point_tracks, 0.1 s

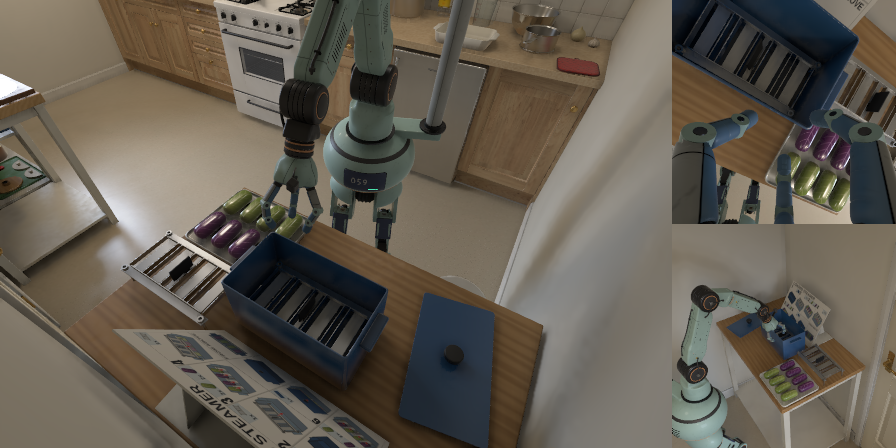R -100 -8 759, -16 89 43, -87 -34 37, 67, tips 0 -42 147, 36 21 146, -36 21 147. Base. Camera 750, 0 -69 -72
0: (295.8, 167.3, 0.707)
1: (306.2, 226.3, 0.743)
2: (273.8, 213.0, 0.775)
3: (0.000, -0.042, 0.147)
4: (0.036, 0.021, 0.146)
5: (-0.036, 0.021, 0.147)
base: (0.000, 0.000, 0.000)

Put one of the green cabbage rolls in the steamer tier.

0: (292.7, 162.0, 0.747)
1: (302.2, 217.0, 0.792)
2: (271.8, 203.4, 0.822)
3: (0.000, -0.042, 0.146)
